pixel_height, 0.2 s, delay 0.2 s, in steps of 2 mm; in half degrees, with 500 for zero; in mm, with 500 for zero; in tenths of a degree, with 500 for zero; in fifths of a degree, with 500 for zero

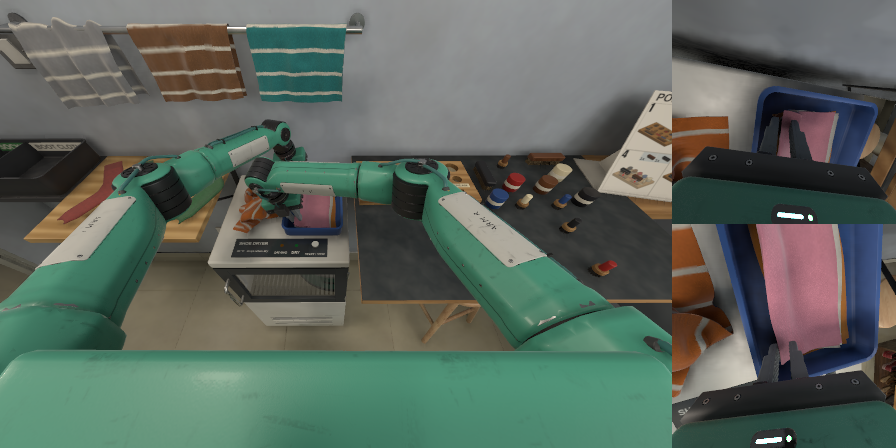R -133 571 471, 24 96 14, 97 -25 1, 16. L -136 573 673, 24 96 15, 97 -24 1, 16. Base. Head 0 52. Camera 1390, 0 79 61, 100 0 0

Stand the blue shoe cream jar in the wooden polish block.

R292214418504500505503 L298173417504500505500 B500500500
